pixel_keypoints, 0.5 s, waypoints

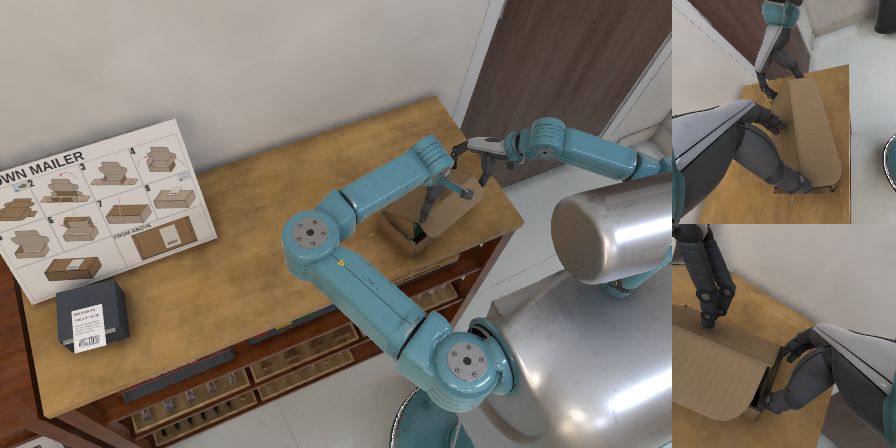R 307 -115 1335, -31 68 67, -61 -68 40, 67, tips 15 6 124, 21 88 125, 4 87 125. L 205 -48 1223, -9 68 72, -36 65 -66, 85, tips 15 3 124, 21 -97 126, 4 -97 125. Base. Camera 1964, 3 -50 -87

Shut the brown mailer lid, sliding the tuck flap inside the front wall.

R650373503639450501612412503t500501500i500500500 L603400521607486519595435522t500499500i500500500m500500500 B500500500
